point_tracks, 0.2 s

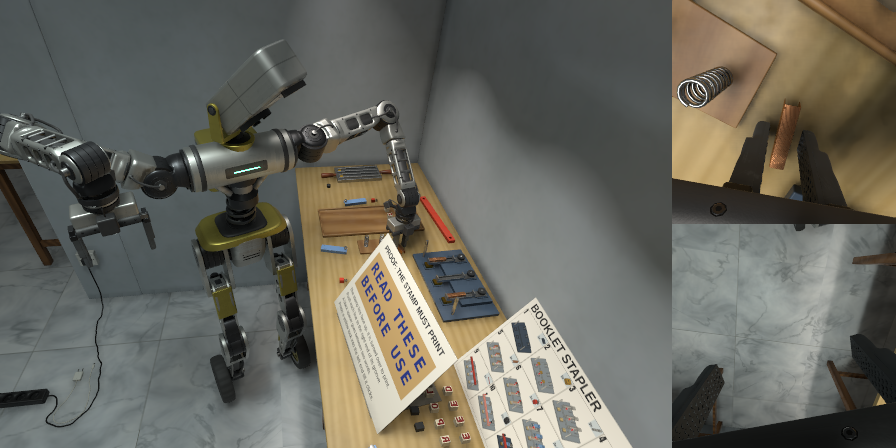R -443 56 847, -3 78 63, 88 -28 39, 110. L 232 75 1499, -4 78 62, 90 -24 36, 26. Base. Camera 1009, 4 -78 -63
0: (101.2, 202.9, 0.772)
1: (84.7, 260.0, 0.821)
2: (153.0, 240.9, 0.872)
10: (403.4, 217.7, 1.425)
11: (404.0, 242.1, 1.507)
12: (393.3, 245.3, 1.491)
base: (0.000, 0.000, 0.000)

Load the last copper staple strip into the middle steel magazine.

10: (403.3, 217.8, 1.424)
11: (403.1, 242.3, 1.506)
12: (394.1, 245.1, 1.492)
